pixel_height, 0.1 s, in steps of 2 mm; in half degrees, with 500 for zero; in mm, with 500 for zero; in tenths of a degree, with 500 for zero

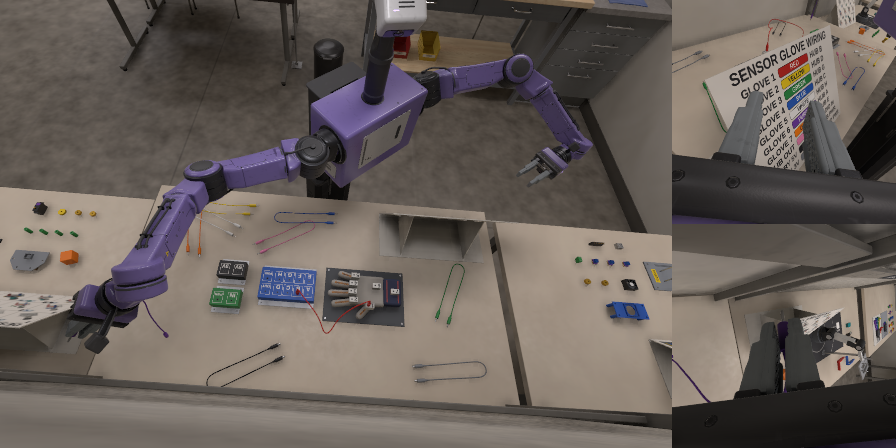R -466 676 112, -75 58 -31, -61 -79 1, 10. L 697 838 645, -84 24 -49, -51 0 86, 38. Base. Camera 1960, 5 88 47, 100 -6 0

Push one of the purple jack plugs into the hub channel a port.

R106330639521483504490 L525177561 B500500500
